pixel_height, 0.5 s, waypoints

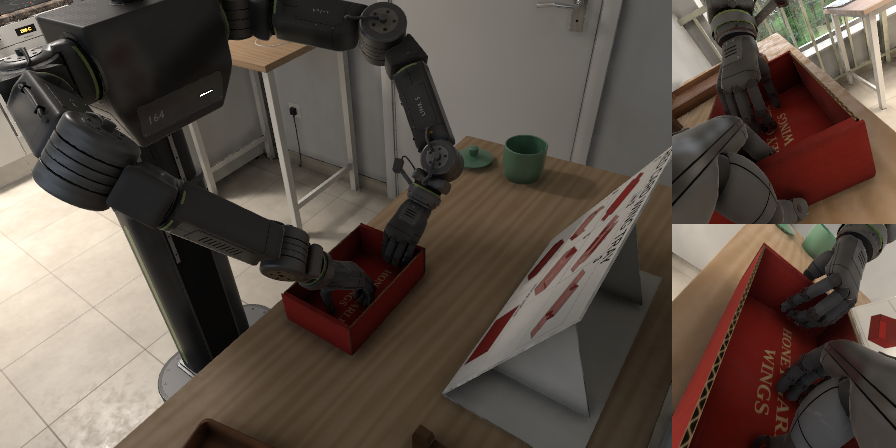R -52 667 636, 0 100 0, 85 0 52, 41, tips 13 12 104, 18 65 105, 3 66 105, -11 66 102, -23 68 92. L 33 658 746, -28 96 7, 52 9 85, 10, tips 13 -23 104, 17 -44 106, 3 -47 104, -11 -53 102, -25 -53 92. Base. Camera 682, -6 61 79, 99 10 0

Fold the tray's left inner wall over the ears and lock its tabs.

R344303009499499501501t498499500i500500500m500500500r500500500l500500500 L389231078494497470530t500510500i501478498m500484501r500488501l500488500 B500500500
